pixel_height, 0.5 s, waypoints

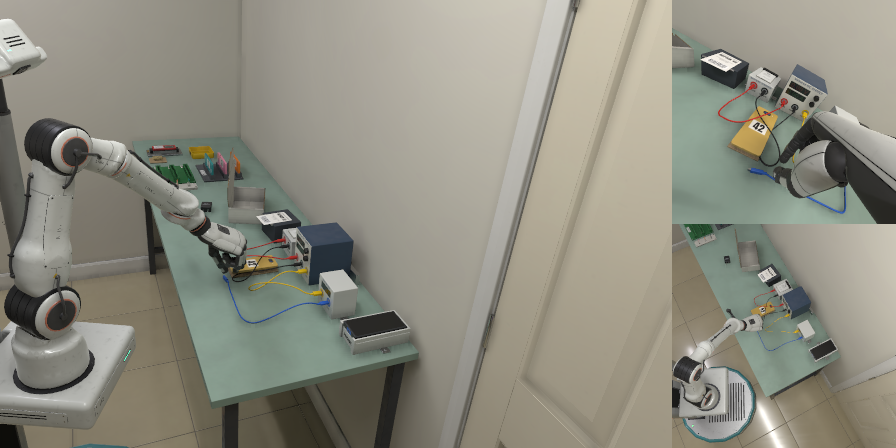R -264 894 1438, -3 99 14, 94 -2 34, 0, tips 24 61 175, 22 94 178, 9 62 105, -14 57 94, -30 55 84. Base. Camera 962, 4 44 90, 100 -9 0

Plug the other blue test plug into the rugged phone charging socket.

R224270048501487494500t500499500i500500500m500500500l500500500 B500500500
